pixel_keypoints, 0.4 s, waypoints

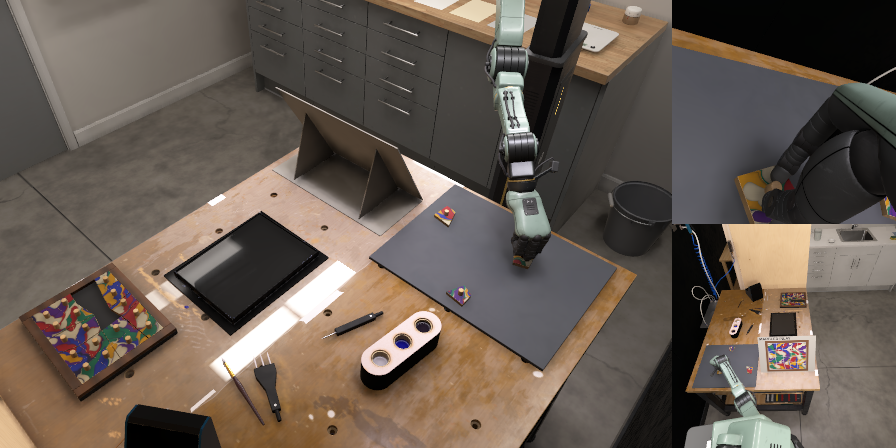R 470 70 1354, 0 72 69, 15 68 -71, 1, tips 20 40 149, 22 68 151, 8 52 90, -13 49 80. Base. Camera 1027, 0 -72 -69

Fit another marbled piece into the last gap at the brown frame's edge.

R699486498686535496688541500t500501500i500498499m500500497r500500497 B500500500
